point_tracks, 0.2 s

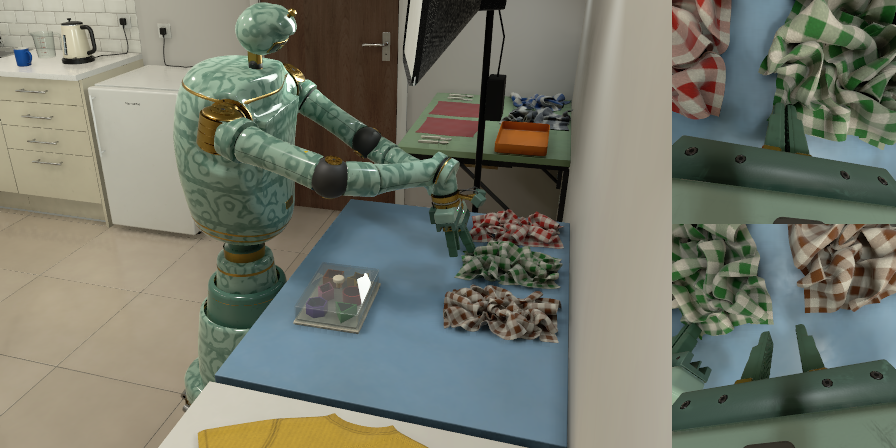R 298 62 1636, 21 91 36, -31 41 -86, 30. L 375 65 1810, 45 86 24, -32 41 -86, 2. Base. Camera 1638, -2 -90 -43
0: (446.1, 203.8, 1.594)
1: (454.9, 243.3, 1.658)
2: (451.8, 252.0, 1.615)
10: (452.3, 209.1, 1.781)
11: (469.0, 248.3, 1.801)
12: (470.1, 244.8, 1.820)
base: (0.000, 0.000, 0.000)

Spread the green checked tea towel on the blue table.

0: (446.0, 203.6, 1.593)
1: (454.8, 243.2, 1.658)
2: (451.8, 251.9, 1.615)
10: (452.1, 203.8, 1.779)
11: (468.7, 242.9, 1.800)
12: (469.7, 239.8, 1.817)
